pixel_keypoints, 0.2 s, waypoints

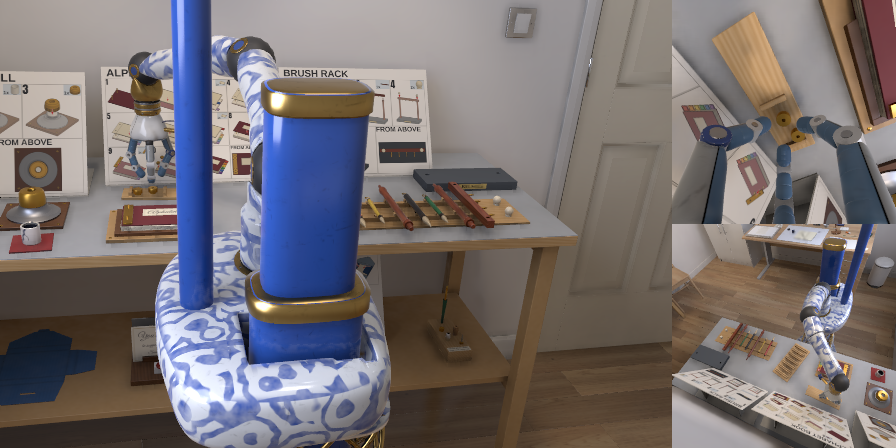R -442 -121 1704, -5 91 41, -72 25 -65, 34, tips 0 -25 147, 21 13 147, -22 12 147. Base. Camera 1476, 6 -91 -41

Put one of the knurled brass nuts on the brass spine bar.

R313351500327420501304428498t500500500i500499500m501500500 B500500500
